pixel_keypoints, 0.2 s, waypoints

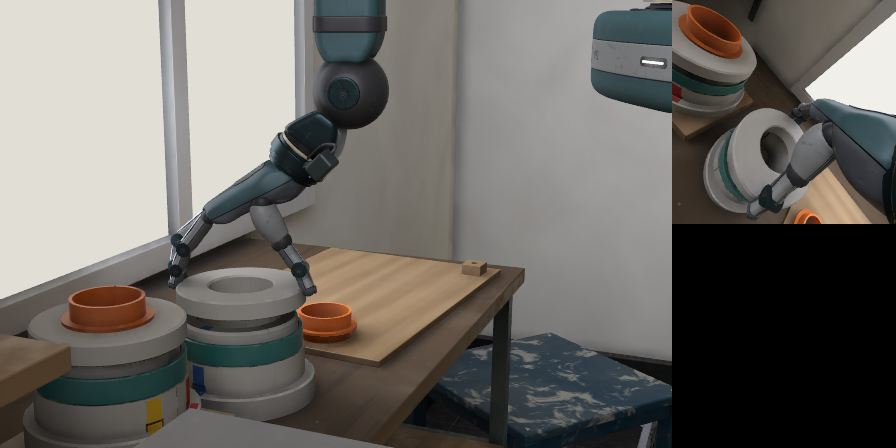R -102 67 984, -1 98 22, -98 -6 21, 96, tips 16 -27 115, 22 116 118, 4 117 119. Base. Camera 404, 0 -97 -22

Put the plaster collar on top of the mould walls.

R400445501454617503350605501t498517507i499480506m501490503 B500500500
